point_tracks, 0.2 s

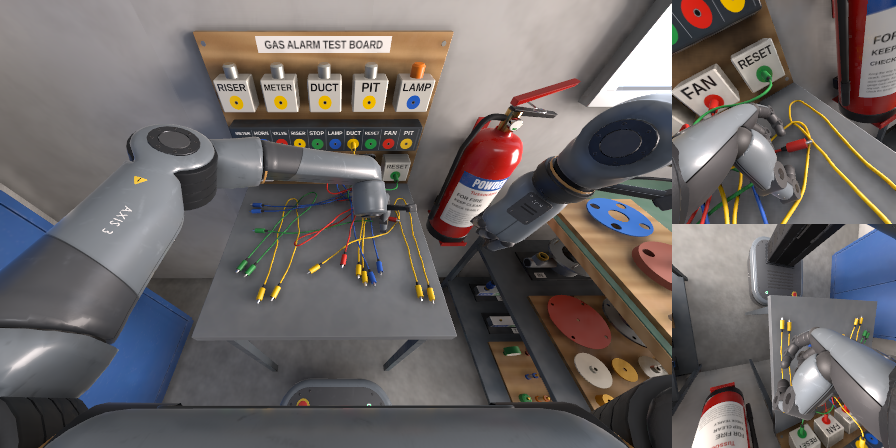R 308 -2 429, 29 -1 96, -63 75 20, 7, tips 17 30 107, 25 63 109, 6 44 75, -13 40 67. L 149 -14 694, 25 62 74, -10 78 -62, 29, tips 18 -16 108, 27 -78 108, 6 -44 75, -13 -40 67. Base. Head 0 50. Camera 1281, 0 -65 -76
0: (529.3, 222.6, 0.314)
1: (501.0, 216.5, 0.426)
2: (490.1, 227.1, 0.432)
3: (0.017, 0.030, 0.107)
4: (0.025, 0.063, 0.109)
5: (0.006, 0.044, 0.075)
6: (-0.013, 0.040, 0.067)
10: (379.0, 190.3, 0.605)
11: (383.4, 224.7, 0.679)
12: (382.9, 212.7, 0.709)
13: (0.018, -0.016, 0.108)
14: (0.027, -0.078, 0.108)
15: (0.006, -0.044, 0.075)
16: (-0.013, -0.040, 0.067)
base: (0.000, 0.000, 0.000)
head: (-0.001, 0.869)

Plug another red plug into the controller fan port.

0: (529.1, 222.4, 0.315)
1: (500.9, 216.4, 0.427)
2: (490.0, 227.0, 0.432)
3: (0.017, 0.029, 0.108)
5: (0.006, 0.044, 0.074)
10: (378.8, 191.3, 0.607)
11: (383.3, 225.0, 0.682)
12: (382.8, 213.9, 0.710)
13: (0.018, -0.022, 0.107)
14: (0.027, -0.072, 0.107)
15: (0.006, -0.044, 0.073)
16: (-0.013, -0.040, 0.065)
